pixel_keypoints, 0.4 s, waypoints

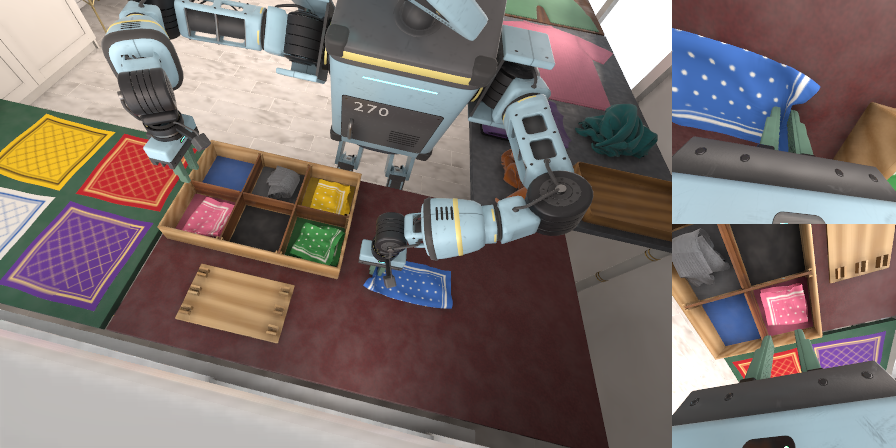R -341 -123 702, -8 51 86, -23 83 -51, 30. L 112 129 844, -5 53 85, -98 -18 6, 12. Base. Camera 793, 9 -51 -86

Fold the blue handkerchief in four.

R333361502358409501348433501 L548541504536568503544570503 B500499500
